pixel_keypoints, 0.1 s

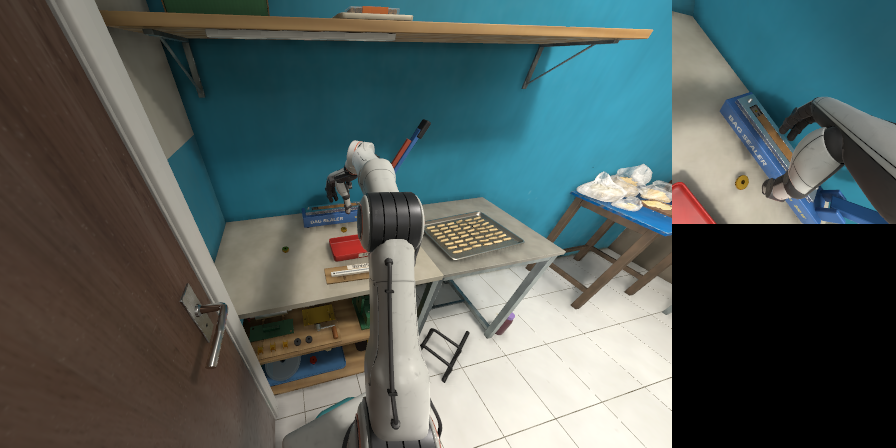R 17 -91 983, 9 75 65, -53 -52 67, 92, tips 22 6 177, 34 121 178, 9 117 178, -14 57 94, -31 55 84. Camera 1423, 0 -81 -59

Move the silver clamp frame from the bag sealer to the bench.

R500429519506473519497457511t500512500i500491500m500496500r500500500l500501500
